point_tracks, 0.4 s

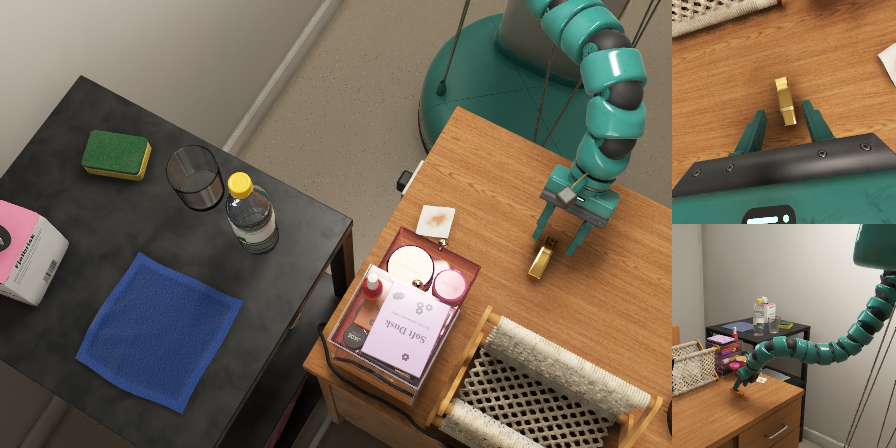R 366 26 1375, -24 73 63, -86 -46 21, 50. Camera 1367, -4 -35 -94
0: (585.5, 183.7, 1.299)
1: (573.6, 248.6, 1.368)
2: (535.1, 228.9, 1.382)

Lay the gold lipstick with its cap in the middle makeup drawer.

0: (574.9, 200.0, 1.322)
1: (552.4, 257.1, 1.396)
2: (536.2, 248.6, 1.402)
